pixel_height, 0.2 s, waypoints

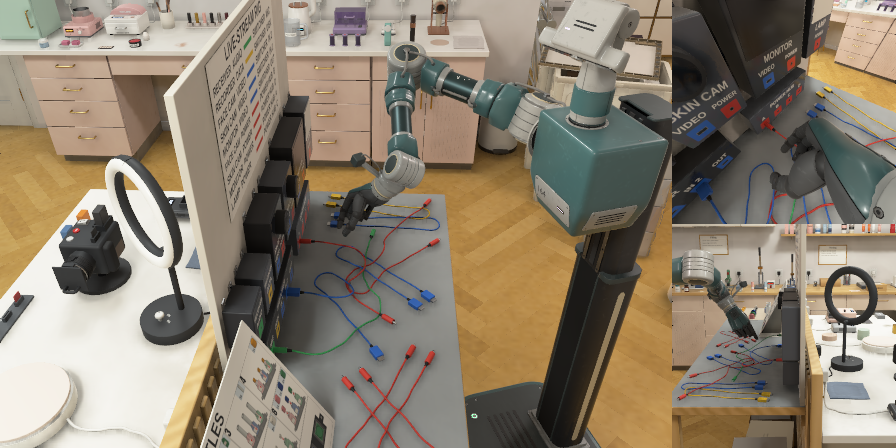R -8 833 1152, -49 80 -35, -28 23 93, 19, tips 15 24 124, 15 72 126, 6 43 74, -10 40 66, -22 40 60. Base. Camera 972, -2 58 81, 100 3 0

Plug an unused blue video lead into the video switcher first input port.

R340229135502481501486t500502500i500497500m499500500r500501500l501499500
